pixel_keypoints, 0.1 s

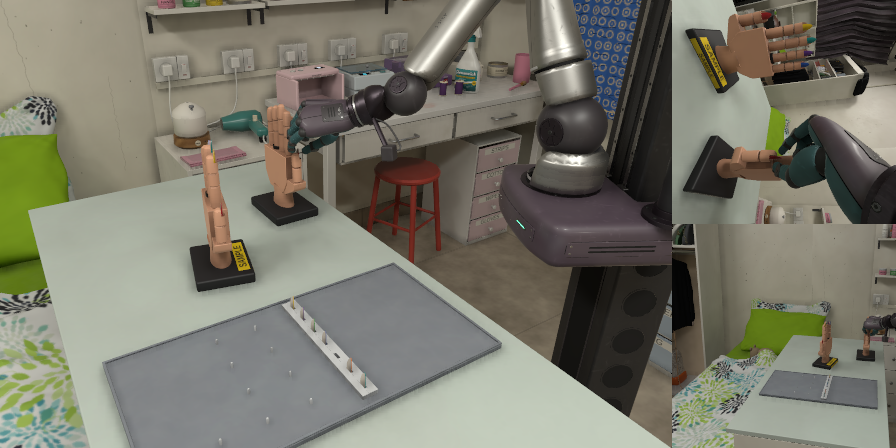R -70 -148 1077, -45 34 82, -88 -4 -47, 4, tips 15 33 125, 16 61 126, 7 43 72, -10 41 64, -22 40 59. Base. Camera 528, 0 -89 -46

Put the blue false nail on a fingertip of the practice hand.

R490340500468387499459385501t500500500i500500500m500501503r500499502l500500501
